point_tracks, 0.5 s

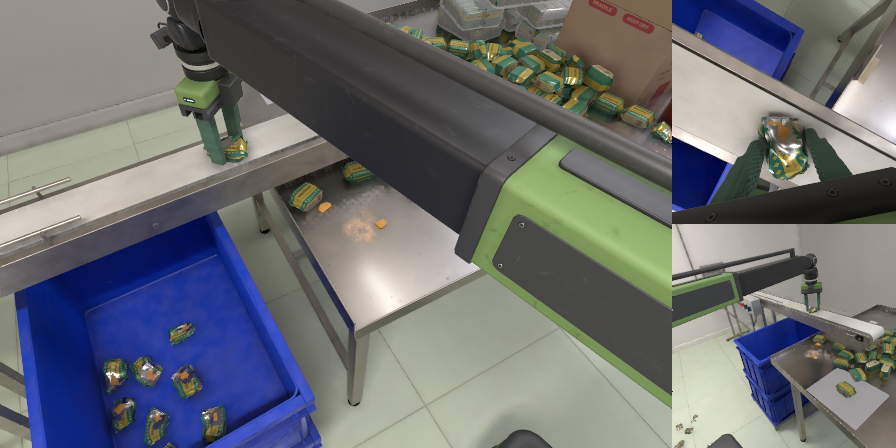R -189 -136 741, 1 62 78, 32 -74 59, 52. Camera 1327, -1 -63 -78
0: (209.3, 83.3, 0.647)
1: (215.5, 157.8, 0.720)
2: (235.3, 131.2, 0.762)

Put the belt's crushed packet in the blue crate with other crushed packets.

0: (207.0, 74.7, 0.636)
1: (214.2, 150.4, 0.710)
2: (233.1, 125.5, 0.750)
